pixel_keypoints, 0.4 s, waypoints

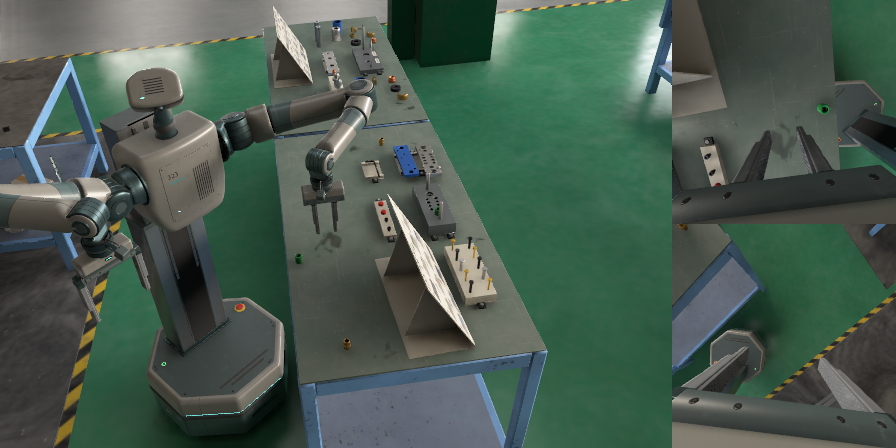R -526 186 1480, 5 77 63, -68 49 -55, 128. L -31 13 1961, 7 77 63, -99 14 -6, 46. Base. Camera 1360, -5 -77 -63

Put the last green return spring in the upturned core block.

R272558500311587500259637500 L457492505451537505471533505 B500500500
